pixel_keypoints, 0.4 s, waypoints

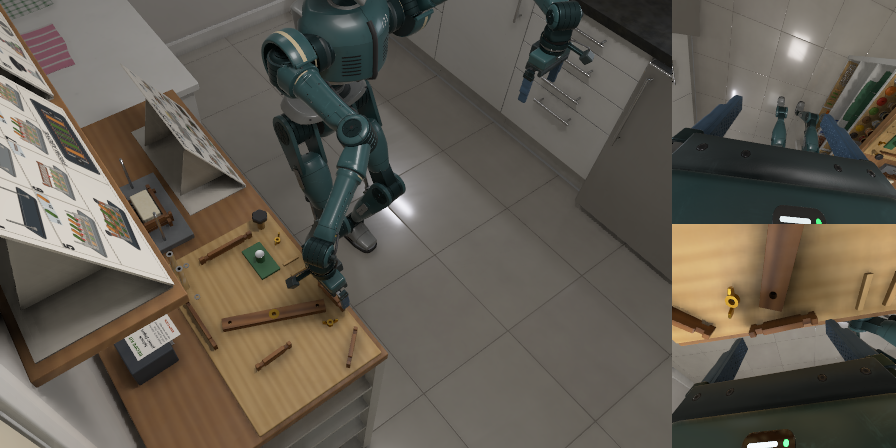R -14 168 1534, 13 49 86, -64 -63 45, 110. L 518 -352 1509, -1 59 81, -76 53 -39, 110. Base. Camera 1403, 1 -59 -81

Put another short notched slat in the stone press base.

R487575518509629517478579516 L713237500 B500500500
